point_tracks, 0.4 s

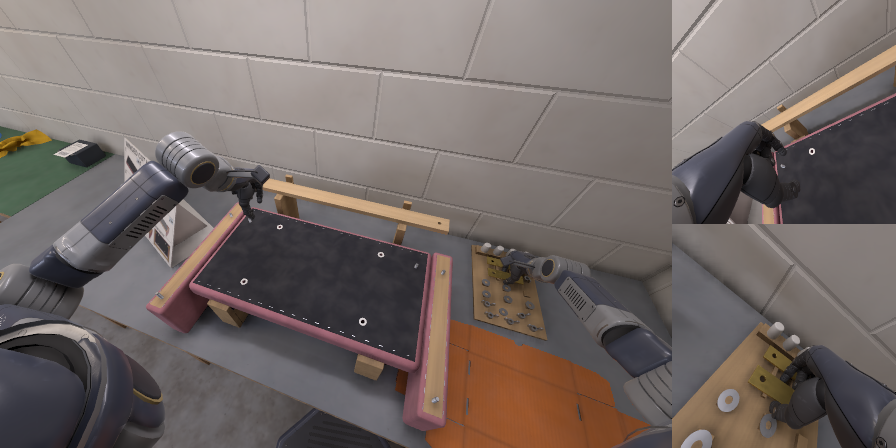R 550 165 812, 0 66 75, 30 -71 63, 18, tips 15 23 125, 15 69 126, 6 43 75, -10 40 66, -22 39 60. L -201 -44 625, 0 67 74, -15 74 -66, 25, tips 16 -19 124, 15 -74 125, 6 -44 74, -10 -40 66, -21 -39 59. Base. Camera 739, 0 -67 -75
0: (526.0, 252.7, 0.722)
1: (505.7, 279.0, 0.800)
2: (504.3, 269.1, 0.824)
3: (0.015, 0.023, 0.125)
4: (0.015, 0.069, 0.126)
5: (0.006, 0.043, 0.075)
6: (-0.010, 0.040, 0.066)
7: (-0.022, 0.039, 0.060)
10: (240.7, 164.7, 0.535)
11: (250.9, 211.6, 0.610)
12: (257.5, 199.1, 0.640)
13: (0.016, -0.019, 0.124)
14: (0.015, -0.074, 0.125)
15: (0.006, -0.044, 0.074)
16: (-0.010, -0.040, 0.066)
17: (-0.021, -0.039, 0.059)
base: (0.000, 0.000, 0.000)

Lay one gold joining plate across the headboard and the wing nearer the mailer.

0: (525.6, 253.4, 0.724)
1: (505.1, 277.3, 0.807)
2: (504.3, 272.0, 0.820)
3: (0.015, 0.029, 0.125)
4: (0.015, 0.066, 0.126)
5: (0.006, 0.044, 0.075)
6: (-0.010, 0.040, 0.067)
7: (-0.021, 0.039, 0.060)
10: (240.8, 164.7, 0.536)
11: (251.0, 211.6, 0.610)
12: (257.5, 199.2, 0.640)
17: (-0.021, -0.039, 0.060)
